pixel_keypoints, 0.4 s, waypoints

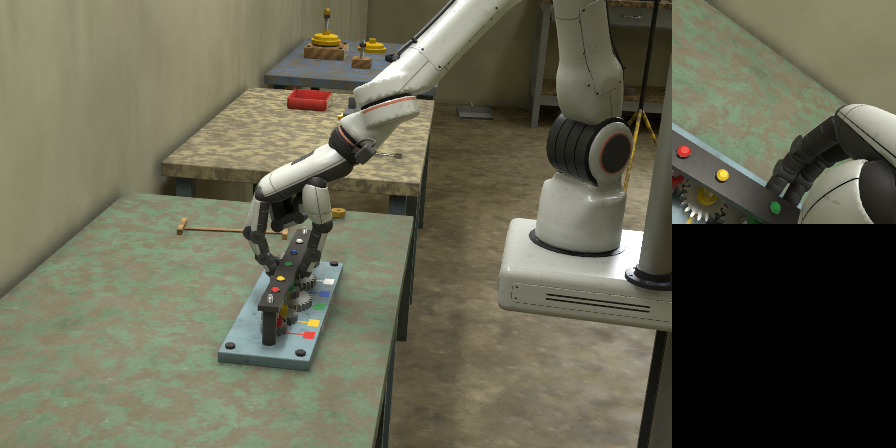R -74 60 1513, -5 96 29, -99 -9 12, 29, tips 22 40 177, 34 90 178, 9 90 178, -15 61 79, -31 59 73. Base. Camera 628, 5 -95 -32

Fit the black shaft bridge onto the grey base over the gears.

R459421504477536505432526509t500487500i500515500m500514500r500498505l501497506 B500500500
